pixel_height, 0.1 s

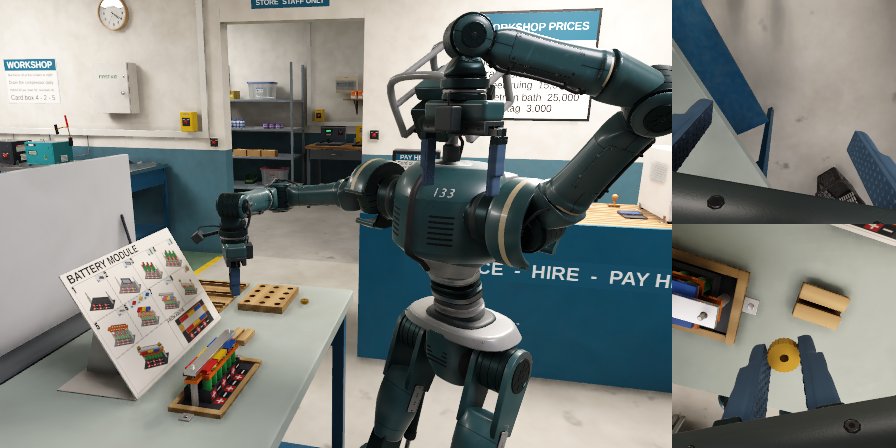R -247 448 1174, -1 100 -1, -30 1 95, 24. L 187 116 760, 0 100 0, 63 0 -78, 110. Base. Camera 610, 0 23 97, 100 -1 0

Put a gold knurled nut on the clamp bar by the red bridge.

R229293162500457500476 L458181494 B500500500
